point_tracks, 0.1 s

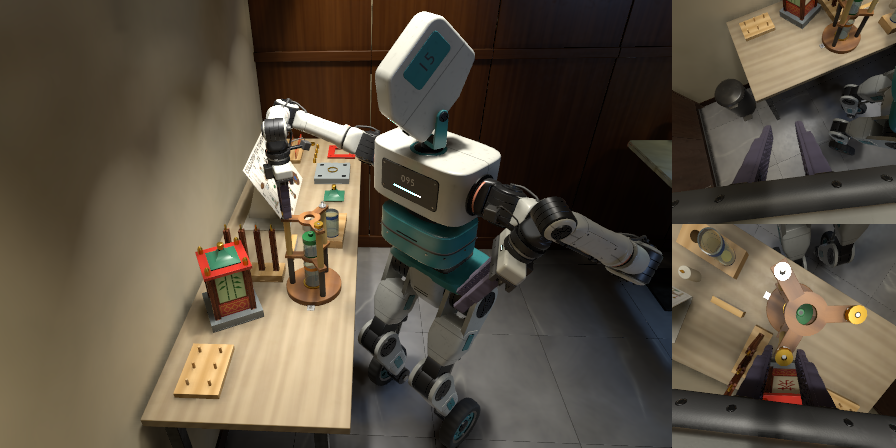R -151 -40 1419, 5 83 56, 30 52 -80, 36. L 267 156 991, -45 64 63, 32 -54 78, 36. Base. Camera 1060, -3 -83 -56
0: (279.9, 174.3, 1.352)
1: (282.6, 205.2, 1.441)
2: (286.6, 214.5, 1.396)
10: (500.2, 263.7, 0.916)
11: (463.6, 288.7, 1.012)
12: (460.6, 306.2, 0.969)
base: (0.000, 0.000, 0.000)

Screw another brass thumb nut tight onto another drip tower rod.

0: (279.9, 174.3, 1.352)
1: (283.3, 206.6, 1.434)
2: (286.0, 212.9, 1.403)
